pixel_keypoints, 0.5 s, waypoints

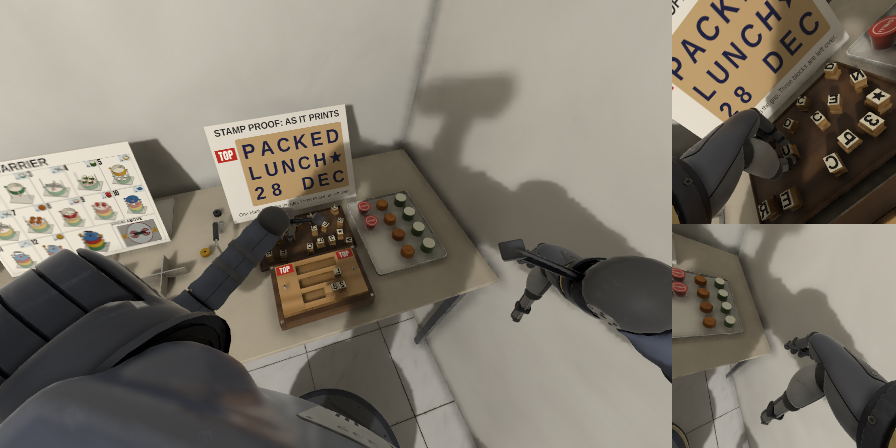R 328 109 482, 0 61 79, 49 -69 53, 96, tips 15 -12 123, 21 106 124, 4 106 125, -13 107 122, -28 104 102. L -136 32 829, 0 61 79, 12 79 -61, 7, tips 15 -30 125, 15 -61 126, 7 -44 74, -10 -40 66, -21 -39 60. Base. Head 29 52. Camera 708, 0 -61 -79

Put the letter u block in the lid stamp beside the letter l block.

R729536500 L455463371460510392460502386t501487496i502512496m500500494r500500494l501499496 B500500500
